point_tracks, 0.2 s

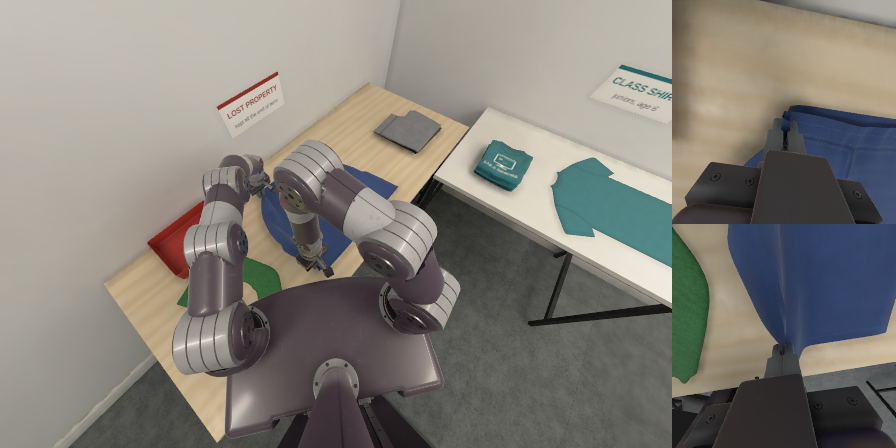R -77 141 794, -1 47 88, 65 -66 36, 4. L -333 -135 982, -19 32 93, 66 -66 36, 9. Base. Camera 1600, 0 -48 -88
0: (310.3, 250.5, 0.688)
1: (311.0, 265.4, 0.790)
2: (315.6, 260.4, 0.798)
10: (255.2, 178.6, 0.871)
11: (261.5, 190.3, 0.987)
12: (256.4, 194.3, 0.977)
base: (0.000, 0.000, 0.000)

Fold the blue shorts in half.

0: (312.3, 244.2, 0.674)
1: (313.1, 260.0, 0.776)
2: (317.0, 255.8, 0.783)
10: (255.0, 176.4, 0.863)
11: (261.0, 188.8, 0.979)
12: (256.7, 192.1, 0.970)
